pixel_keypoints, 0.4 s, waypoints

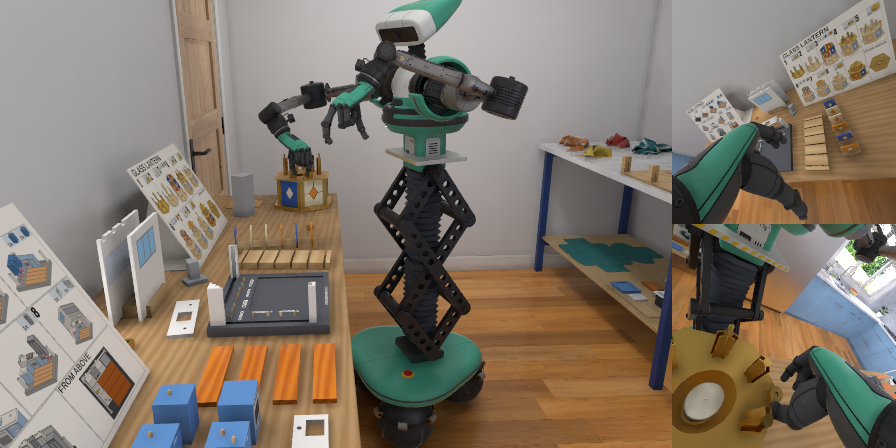R -121 -179 1843, 2 96 29, 87 12 -47, 19, tips 15 23 124, 15 71 125, 6 43 74, -10 40 66, -22 39 59. L 26 -221 1365, 4 95 30, 91 -16 38, 87, tips 15 7 124, 24 -95 126, 6 -96 125, -10 -40 66, -21 -39 60. Base. Camera 513, -2 -96 -30

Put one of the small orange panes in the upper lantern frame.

R462336489459390488467390491t500500500i500499500m500500500r500499501l500500500 L491341541507408532478411548t500487500i500515499m500519500r500501499l500500500 B500500500
